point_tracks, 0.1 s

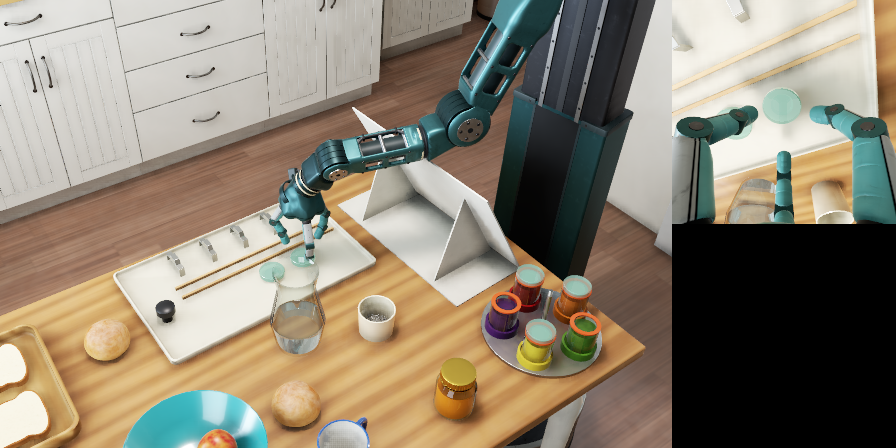R -69 40 1628, 1 76 65, 96 17 -22, 65, tips 0 -41 152, 35 20 152, -36 21 152. Base. Camera 1155, 0 -76 -65
0: (300.9, 197.8, 1.551)
1: (284.5, 237.7, 1.637)
2: (321.8, 244.7, 1.619)
3: (0.000, -0.041, 0.152)
4: (0.035, 0.020, 0.152)
5: (-0.036, 0.021, 0.152)
base: (0.000, 0.000, 0.000)

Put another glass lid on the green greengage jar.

0: (299.7, 200.3, 1.564)
1: (283.1, 239.5, 1.651)
2: (319.9, 246.9, 1.632)
4: (0.035, 0.021, 0.152)
5: (-0.035, 0.020, 0.152)
